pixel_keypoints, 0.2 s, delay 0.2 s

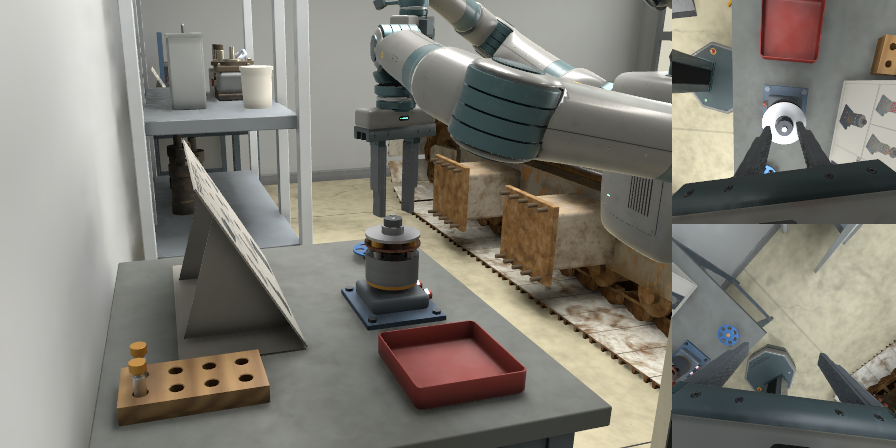R 177 -317 1476, 0 96 29, 60 -24 76, 128. L 97 -29 1054, 1 96 29, -88 15 -45, 46. Base. Camera 470, -1 -95 -30

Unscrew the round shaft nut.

R575220500 L558381505540491505572482505
